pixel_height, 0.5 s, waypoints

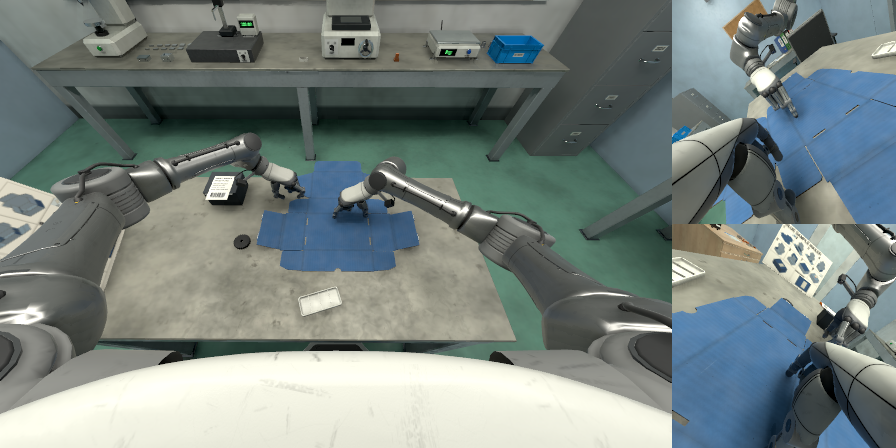R 50 661 481, -1 100 1, -100 -1 1, 66, tips 9 -6 133, 16 106 135, 6 47 80, -11 43 71. L -167 637 546, 10 99 0, -99 10 0, 27, tips 15 -21 122, 17 -81 123, 7 -47 80, -11 -43 71. Base. Head 0 56. Camera 677, 0 83 56, 100 0 0

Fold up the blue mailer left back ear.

R349218000499500498485t500505501i500501500m500500500r500500500 L290197037500500500501t500500500i500500500m500500499r500500501 B500500500
